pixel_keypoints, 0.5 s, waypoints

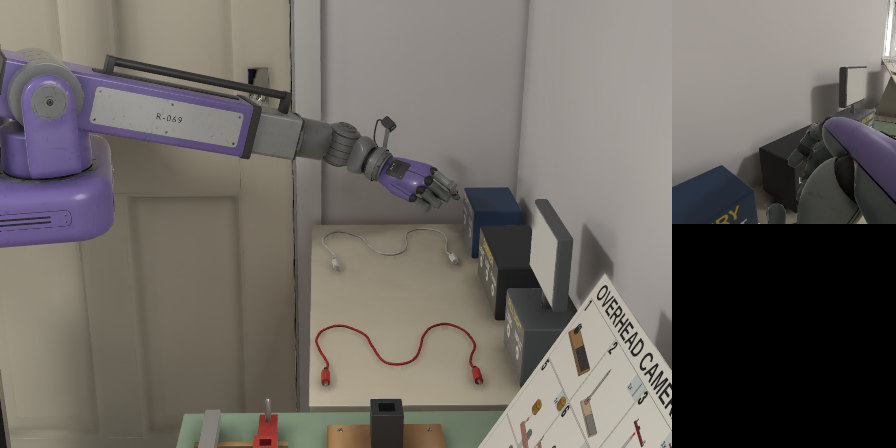R 211 -43 1799, 75 56 35, 41 3 -91, 21, tips 16 20 106, 17 76 105, 6 36 86, -9 31 78, -19 32 70. Base. Camera 720, 0 -93 -36

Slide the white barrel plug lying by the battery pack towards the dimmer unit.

R571433517604507510605517509t500500500i500500500m500500500r500500500l501500500 B500500500
